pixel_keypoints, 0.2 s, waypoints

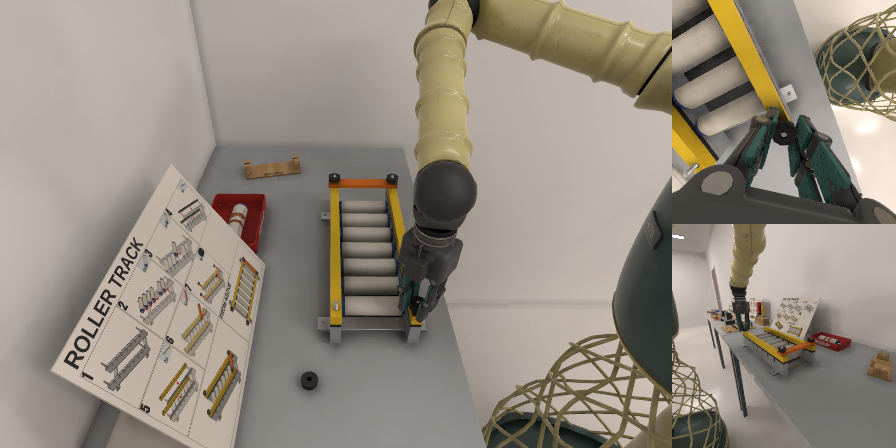R 144 135 724, -3 78 63, 75 43 -50, 24. Base. Camera 665, 2 -77 -63

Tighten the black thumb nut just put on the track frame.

R593538501577607495584619506 B500500500
